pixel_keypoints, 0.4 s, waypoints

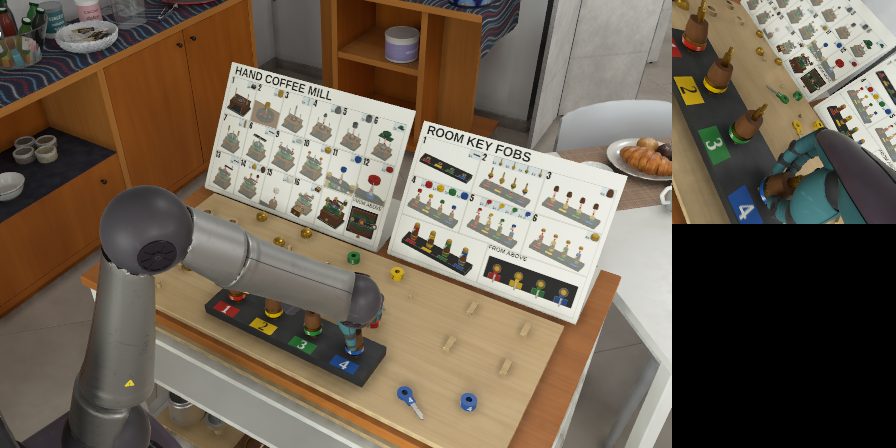R 30 202 1188, 6 78 62, 5 -62 78, 22, tips 15 27 124, 24 64 125, 6 65 126, -10 43 56, -22 41 51. Base. Camera 1783, -1 -79 -61

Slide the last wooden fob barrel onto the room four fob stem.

R513594500515687493516647507t500490500i500511500m500510499r501497503l500499504 B500500500
